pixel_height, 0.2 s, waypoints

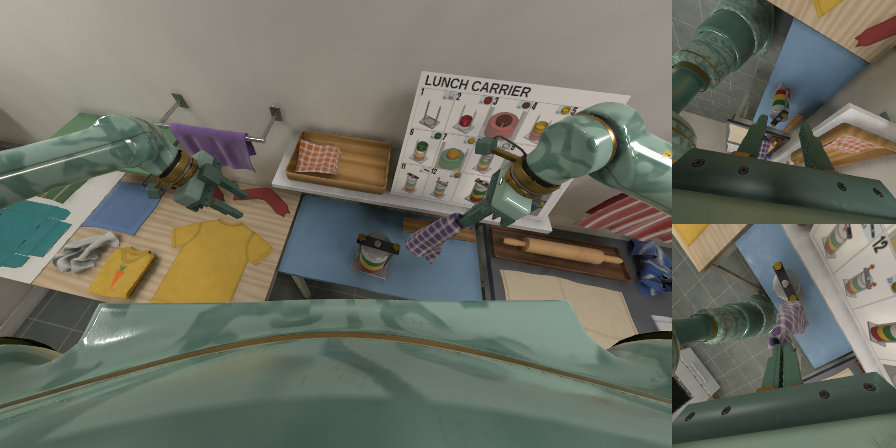R 278 407 236, -22 98 1, 52 11 84, 2. L -228 436 294, 49 87 1, -1 0 100, 45. Base. Camera 909, 0 88 48, 100 0 0

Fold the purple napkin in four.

R461217505495516503498 L239205465500498493500 B500500500
